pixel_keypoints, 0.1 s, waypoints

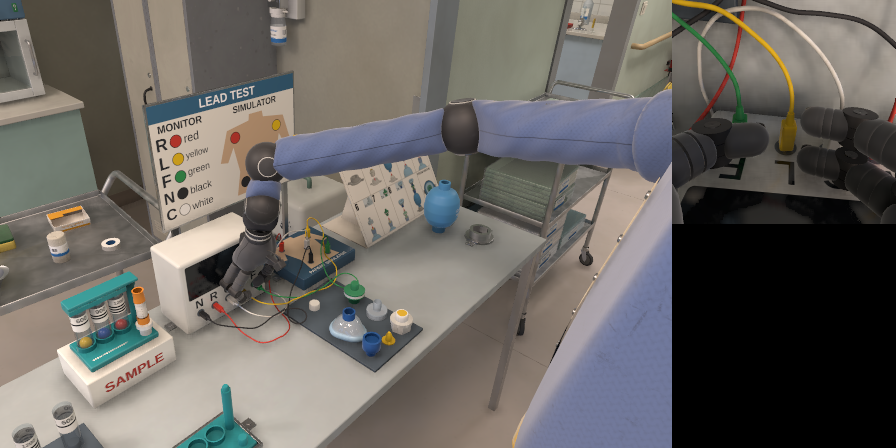R -211 160 1293, -20 75 63, -64 39 -66, 20, tips 0 -22 158, 15 20 160, -15 21 160. Base. Camera 862, 2 -86 -50

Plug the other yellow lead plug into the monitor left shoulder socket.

R450497506453542513432560496t500483504i500517504m500517504 B500500500
